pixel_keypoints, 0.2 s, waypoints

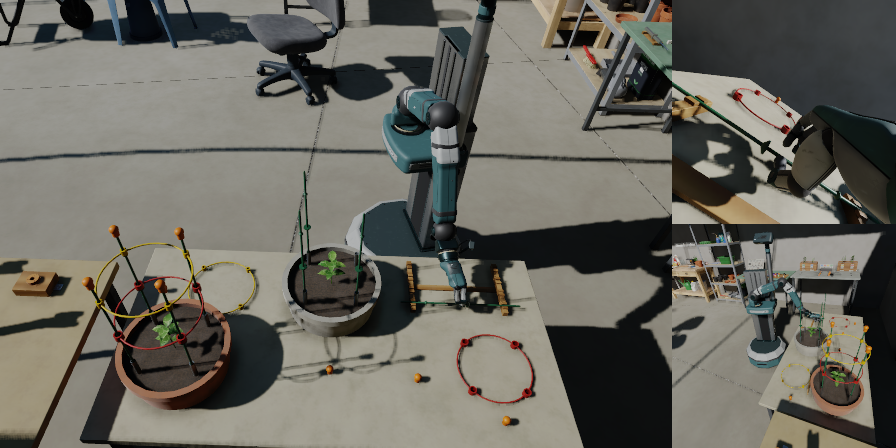R 392 251 1513, 15 92 37, -3 38 -93, 8, tips 17 30 107, 18 64 108, 6 43 74. Base. Camera 1911, 2 -70 -71

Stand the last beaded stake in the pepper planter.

R620572504621617506624626500t500500500i500500500m500500500 B500500500
